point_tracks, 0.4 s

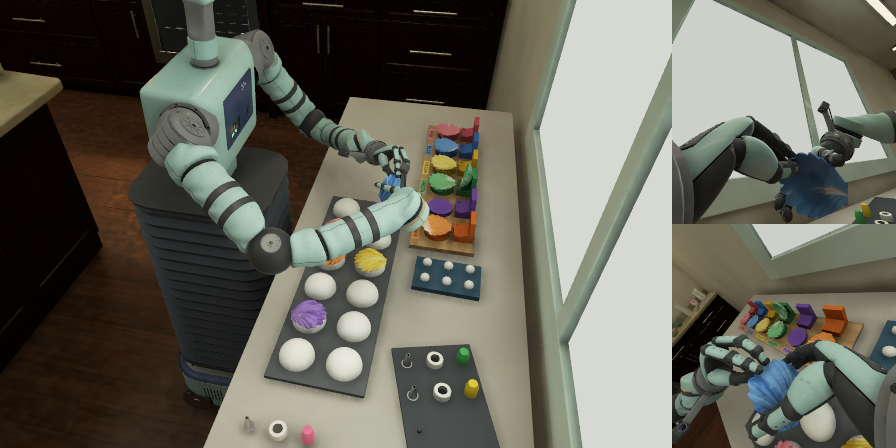R 141 -83 1263, -49 -33 81, 81 18 56, 75, tips 12 -9 104, 18 79 105, 3 78 105. L 147 -117 1257, 17 83 -53, -59 52 62, 1, tips 13 -31 105, 18 -44 106, 3 -45 105. Base. Camera 1811, -1 -75 -66
0: (424.4, 203.8, 1.166)
1: (378.3, 184.3, 1.236)
2: (407.7, 192.7, 1.289)
3: (0.012, -0.009, 0.104)
4: (0.018, 0.079, 0.105)
5: (0.003, 0.078, 0.105)
10: (385.3, 137.4, 1.321)
11: (393.4, 177.0, 1.264)
12: (399.1, 172.0, 1.251)
13: (0.013, -0.031, 0.105)
14: (0.018, -0.044, 0.106)
15: (0.003, -0.045, 0.105)
base: (0.000, 0.000, 0.000)

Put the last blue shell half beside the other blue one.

0: (426.8, 205.6, 1.143)
1: (377.5, 191.7, 1.216)
2: (410.1, 198.0, 1.270)
3: (0.012, -0.016, 0.100)
4: (0.018, 0.093, 0.102)
5: (0.003, 0.093, 0.104)
10: (387.0, 130.0, 1.339)
11: (398.2, 170.8, 1.293)
12: (403.5, 166.2, 1.280)
13: (0.014, -0.036, 0.103)
14: (0.017, -0.039, 0.104)
15: (0.003, -0.044, 0.104)
